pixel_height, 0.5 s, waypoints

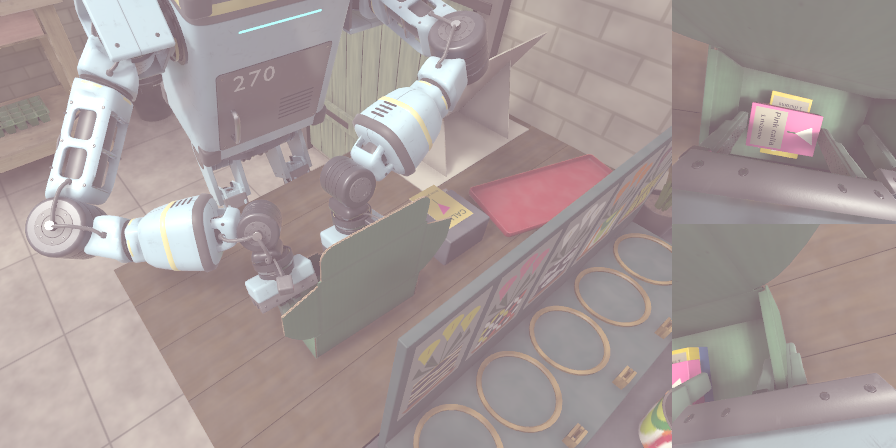R -70 716 419, 27 88 -38, -82 0 -58, 9. L 41 685 513, 12 98 -17, -82 0 -57, 97. Base. Camera 736, 0 73 69, 100 0 0

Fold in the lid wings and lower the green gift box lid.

R298326021499500500491 L356262081500500500505
